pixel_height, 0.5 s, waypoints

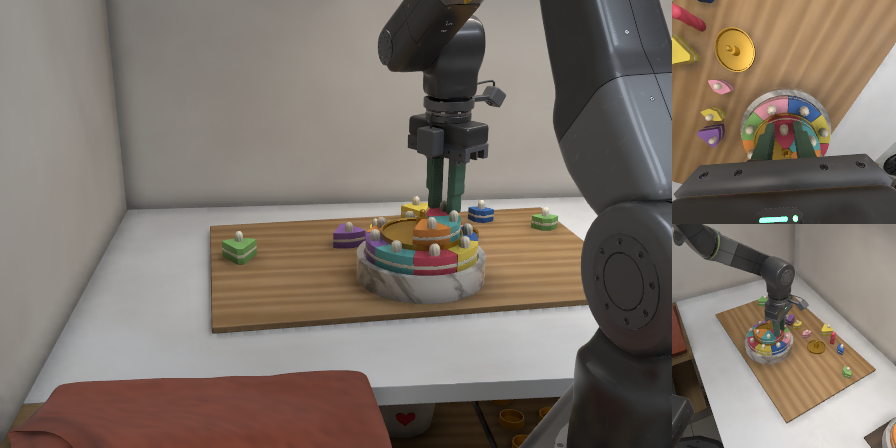R 155 348 1052, 0 100 0, 63 0 -77, 26. Base. Camera 462, 0 34 94, 100 0 0

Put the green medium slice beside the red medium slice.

R434181144500500500500 B500500500
